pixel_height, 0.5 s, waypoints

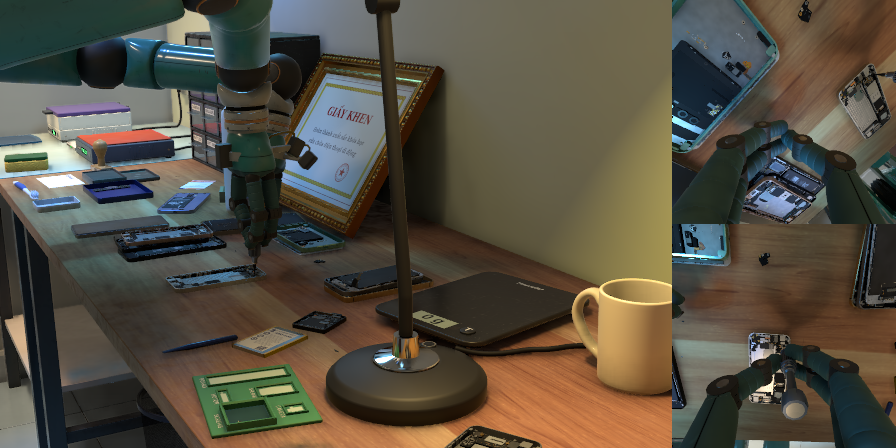R -122 328 1235, 1 100 0, 54 -1 -84, 3, tips 0 -10 145, 12 9 146, -12 12 145. L -137 353 1381, -20 95 -23, -34 -29 -90, 0, tips 0 6 145, 12 -4 146, -12 -3 146. Base. Camera 391, -1 25 97, 100 2 0

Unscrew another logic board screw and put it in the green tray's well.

R251236061499408500497t500521489i500489495m500478489 L251227038t500498499i500502499m500502500 B500500500
